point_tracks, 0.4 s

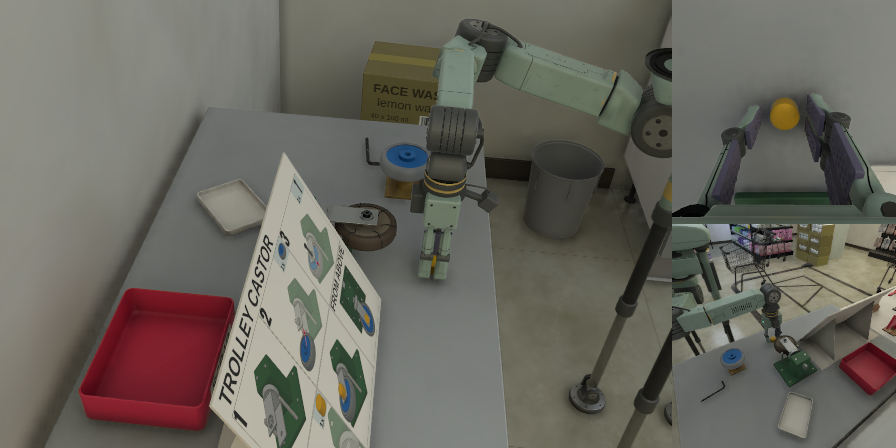R 161 55 1221, -3 78 63, -12 62 -78, 46. Base. Camera 1653, 3 -77 -63
0: (440.7, 198.5, 1.145)
1: (432.2, 243.5, 1.246)
2: (431.6, 269.7, 1.195)
base: (0.000, 0.000, 0.000)

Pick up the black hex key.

0: (436.5, 157.8, 1.138)
1: (430.3, 212.2, 1.227)
2: (425.3, 225.0, 1.200)
